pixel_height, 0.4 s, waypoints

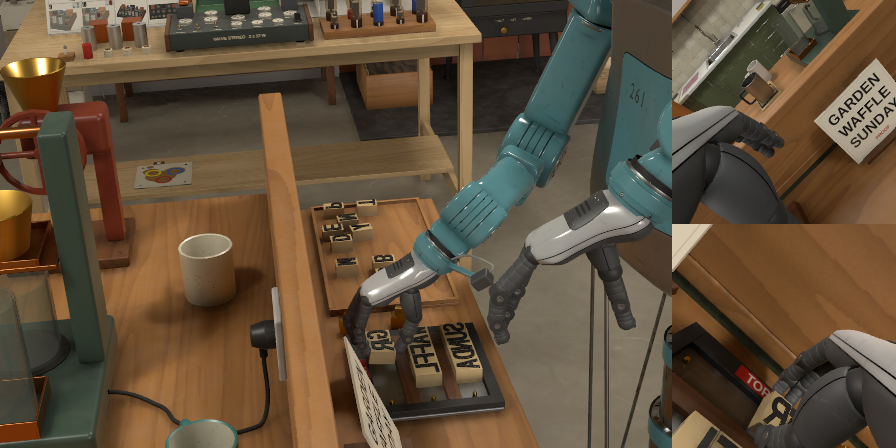R 23 807 1251, -13 99 0, -99 -13 -10, 31, tips 15 24 124, 21 69 125, 4 70 125. L 187 541 867, 0 100 0, 100 0 2, 96, tips 15 12 123, 21 -106 124, 4 -106 125. Base. Camera 853, -2 44 90, 100 5 0

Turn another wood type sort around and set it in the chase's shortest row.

R382348039501500491485t501516496i500490498m500494498 L562320312 B500500500
